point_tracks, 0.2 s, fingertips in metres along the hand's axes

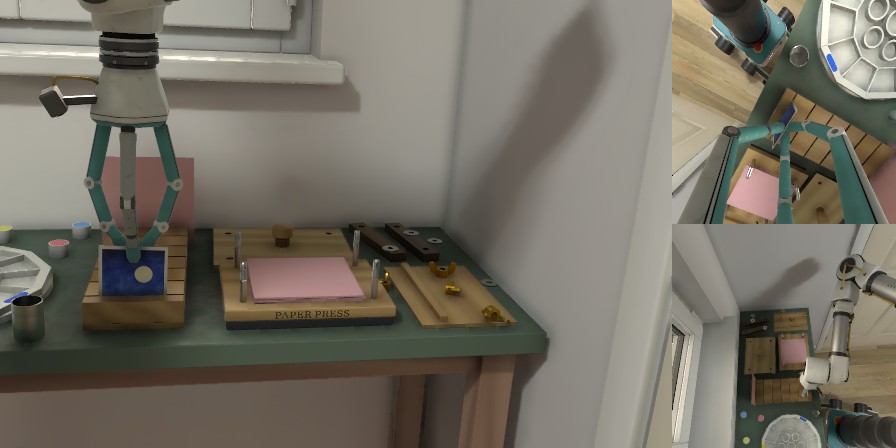R -226 29 841, -6 95 30, -16 -31 94, 0, tips 0 -5 200, 6 5 199, -5 5 200. Base. Camera 380, 5 -95 -30
0: (130.5, 143.3, 0.805)
1: (132.3, 251.9, 0.831)
2: (133.9, 245.7, 0.850)
3 thumb: (0.000, -0.005, 0.200)
4 index: (0.006, 0.005, 0.199)
5 middle: (-0.005, 0.005, 0.200)
base: (0.000, 0.000, 0.000)

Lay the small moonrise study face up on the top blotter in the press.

0: (134.9, 114.6, 0.796)
1: (137.0, 225.2, 0.824)
2: (138.5, 219.6, 0.842)
3 thumb: (0.000, 0.001, 0.198)
4 index: (0.002, 0.000, 0.197)
5 middle: (-0.001, -0.002, 0.197)
